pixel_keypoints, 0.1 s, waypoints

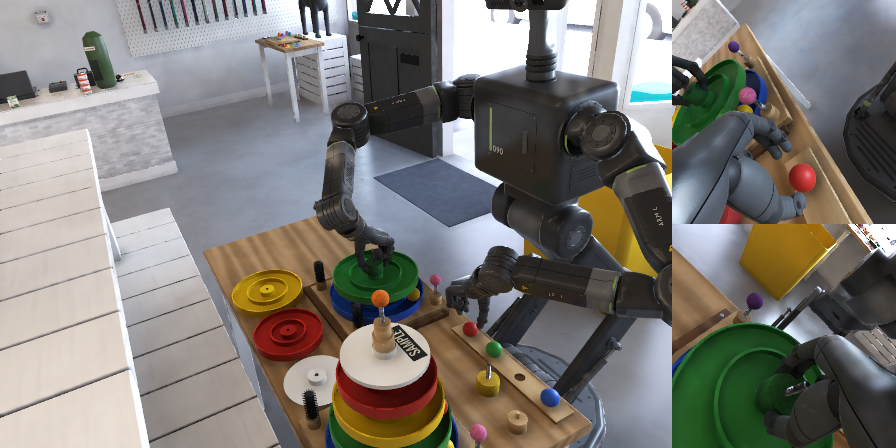R 96 103 1316, 10 88 47, 81 -34 47, 37, tips 15 22 124, 24 73 125, 6 73 125, -10 40 65, -21 39 58. L 310 211 1185, 10 87 48, 40 41 -82, 47, tips 15 -16 124, 24 -78 125, 6 -78 125, -10 -40 66, -21 -39 59. Base. Camera 845, -10 -87 -48

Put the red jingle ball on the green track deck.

R533497500529560509544556491t503535487i498481495m499481492r500500497l500500497 L634571501643649498623623503t500500500i500500500m500500500r500500500l499499499 B500500500
